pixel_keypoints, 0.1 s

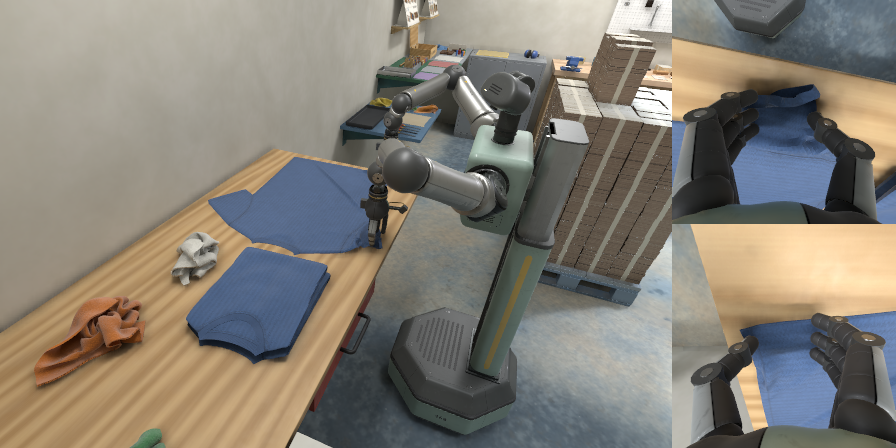R 221 -220 1682, -4 85 52, -32 49 -81, 61, tips 0 -40 145, 23 39 147, 0 39 147, -23 39 147. L 129 36 1295, -1 81 58, -29 55 -78, 57, tips 0 37 145, 23 -38 147, 0 -38 147, -23 -38 147. Base. Camera 1635, 3 -83 -55

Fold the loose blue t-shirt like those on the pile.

R553387503551420506547433500t500499500i500500500m500500500r500500500 L540473503535527506539509500t500501500i500501500m500502500r500502500 B500500500
